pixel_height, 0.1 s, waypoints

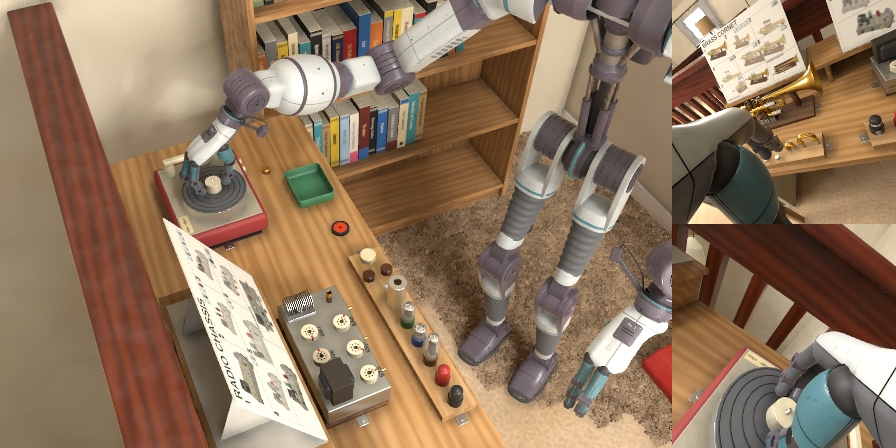R -305 1286 1269, 0 100 0, -91 0 -42, 42, tips 21 27 154, 33 89 155, 9 89 154. L 462 1192 679, 0 100 0, 68 0 73, 119, tips 21 14 152, 30 -130 154, 6 -130 154. Base. Camera 1404, 0 75 66, 100 0 0

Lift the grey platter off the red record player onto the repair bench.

R212181119500500500491t500506500i500495500m500495500 L594376212500500500500i500500500m500500500 B500500500
